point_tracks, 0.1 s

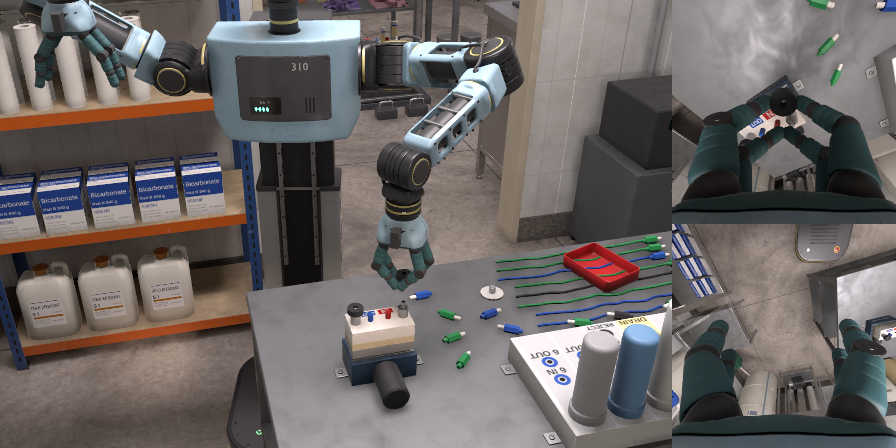R -449 -259 1298, 2 86 50, 100 0 -4, 112, tips 19 -66 131, 19 66 131, -19 66 131, -19 -66 131. L 115 97 1302, 2 86 50, 93 16 -32, 20, tips 19 17 131, 19 -19 131, -19 -6 127, -19 6 127. Base. Camera 908, -2 -86 -50
0: (65.2, 6.7, 1.238)
1: (42.3, 76.0, 1.301)
2: (116.2, 75.4, 1.296)
3: (0.019, -0.066, 0.131)
4: (0.019, 0.066, 0.131)
5: (-0.019, 0.066, 0.131)
6: (-0.019, -0.066, 0.131)
10: (401.9, 219.0, 1.242)
11: (411.3, 280.2, 1.296)
12: (389.6, 276.0, 1.309)
13: (0.019, 0.017, 0.131)
14: (0.019, -0.019, 0.131)
15: (-0.019, -0.006, 0.127)
16: (-0.019, 0.006, 0.127)
base: (0.000, 0.000, 0.000)

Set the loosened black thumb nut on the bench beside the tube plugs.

0: (65.4, 6.5, 1.238)
1: (42.4, 75.9, 1.301)
2: (116.3, 75.3, 1.296)
10: (397.4, 211.1, 1.265)
11: (401.1, 272.4, 1.317)
12: (391.5, 266.7, 1.333)
13: (0.019, 0.001, 0.125)
14: (0.019, 0.005, 0.121)
15: (-0.019, 0.005, 0.122)
16: (-0.019, -0.005, 0.122)
